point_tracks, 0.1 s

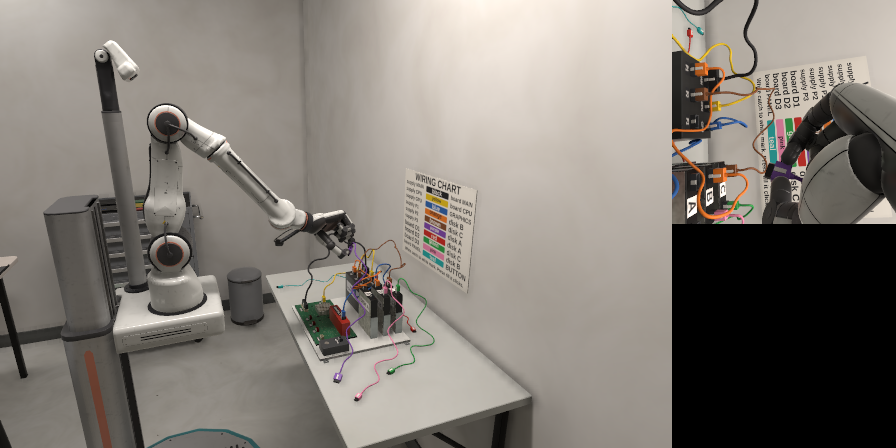R 55 92 1434, 73 68 9, 37 -50 79, 7, tips 24 46 154, 25 85 156, 9 64 89, -14 61 79, -31 60 72. Base. Camera 814, -1 -96 -29
0: (325.5, 226.2, 1.423)
1: (349.6, 251.9, 1.424)
2: (352.2, 247.7, 1.445)
3: (0.024, 0.046, 0.154)
4: (0.025, 0.085, 0.156)
5: (0.009, 0.064, 0.089)
6: (-0.014, 0.061, 0.079)
7: (-0.031, 0.060, 0.072)
base: (0.000, 0.000, 0.000)

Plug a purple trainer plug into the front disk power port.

0: (323.8, 232.3, 1.428)
1: (350.7, 254.3, 1.437)
2: (351.6, 251.3, 1.454)
3: (0.027, 0.063, 0.147)
4: (0.029, 0.068, 0.147)
6: (-0.015, 0.060, 0.079)
7: (-0.030, 0.059, 0.073)
